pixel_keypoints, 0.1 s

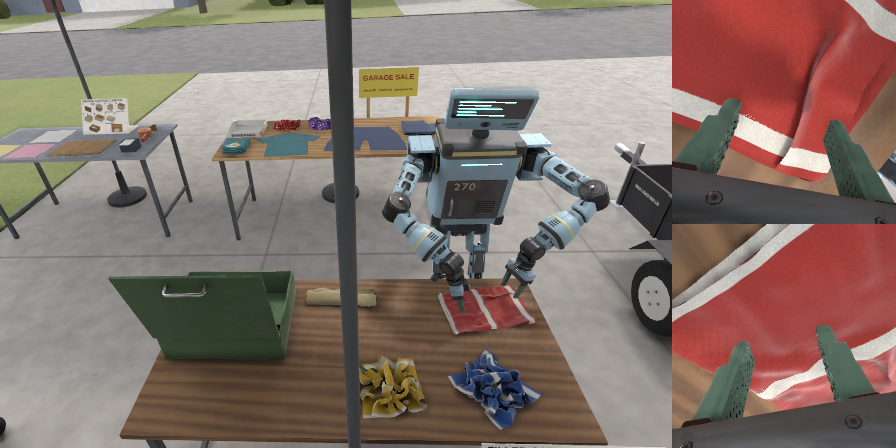R 506 319 1643, 34 81 49, 24 -57 78, 50. L 724 271 1696, -20 84 51, -34 -55 77, 66. Base. Camera 1265, -5 -83 -56

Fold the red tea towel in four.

R622583496627626496629607494 L680559502661584500677603502 B500500500
